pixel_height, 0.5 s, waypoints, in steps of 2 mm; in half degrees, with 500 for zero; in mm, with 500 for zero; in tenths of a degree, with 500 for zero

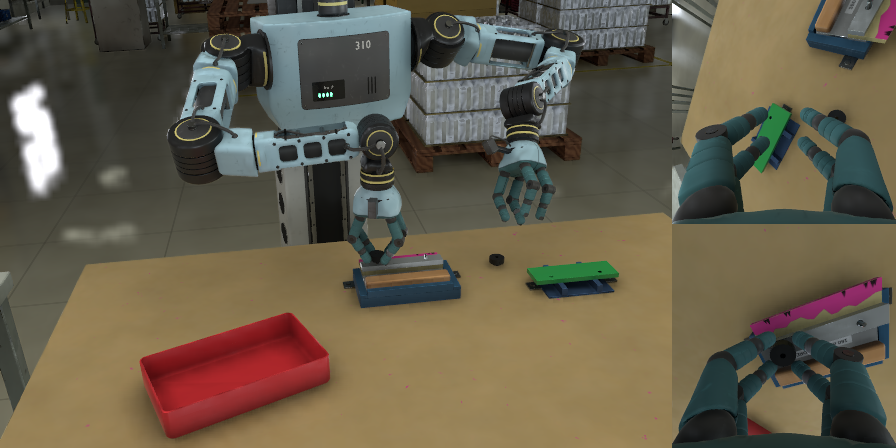R 50 566 1106, -2 100 1, 97 2 -24, 16, tips 19 -16 131, 19 17 131, -19 16 131, -19 -16 131. L 318 515 1138, -10 78 -62, -49 50 71, 33, tips 19 24 131, 19 -24 131, -19 -24 131, -19 24 131. Base. Camera 1412, -2 42 91, 100 5 0

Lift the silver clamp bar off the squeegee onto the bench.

R376251423499633501501t500499500i500500500m500500500r500500500 L522212449500500500499i500500500m500499500r500500500
